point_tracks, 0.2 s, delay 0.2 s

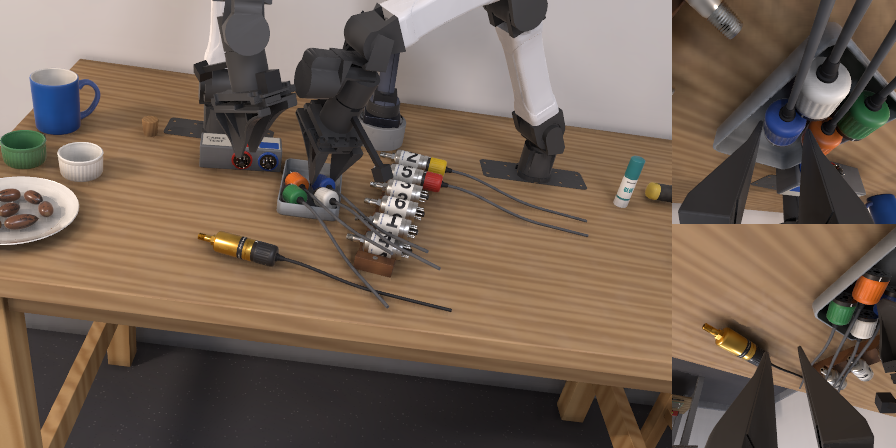R -137 -115 1097, 16 93 33, 66 -35 66, 25. L -20 -77 1209, -40 59 70, -85 6 -53, 37. Camera 637, 13 -83 -55
0: (227.0, 66.6, 1.058)
1: (232.4, 150.7, 1.082)
2: (254.6, 142.4, 1.112)
10: (352.7, 127.2, 1.124)
11: (307.9, 177.1, 1.194)
12: (337.3, 176.1, 1.224)

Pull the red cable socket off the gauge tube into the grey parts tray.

0: (238.9, 65.9, 1.069)
1: (246.2, 149.0, 1.094)
2: (266.9, 140.2, 1.125)
10: (393.3, 101.2, 1.114)
11: (341.2, 154.6, 1.173)
12: (371.4, 150.9, 1.216)
